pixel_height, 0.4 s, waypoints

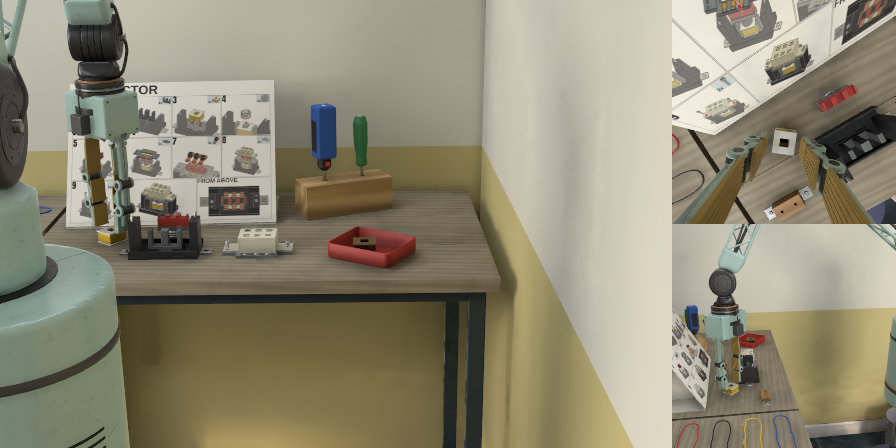R -441 585 1856, -1 100 -1, 77 0 -64, 56. Base. Camera 637, -1 31 95, 100 2 0

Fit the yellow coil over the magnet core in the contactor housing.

R111226030501500500500 B500500500
